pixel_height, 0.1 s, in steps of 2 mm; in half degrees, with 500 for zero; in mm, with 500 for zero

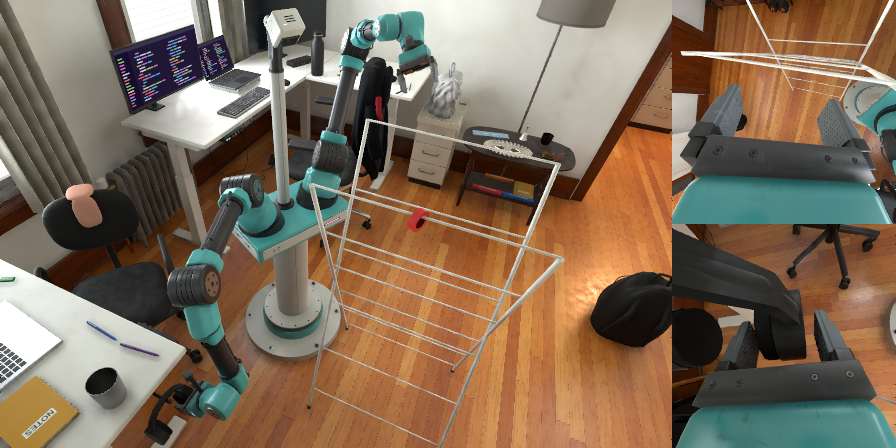R -435 1277 560, -75 58 32, 39 -1 92, 68. L 285 444 1205, 18 70 -69, -82 49 29, 94. Camera 1860, 3 66 75, 100 -4 0

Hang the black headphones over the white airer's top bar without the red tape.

R186396290
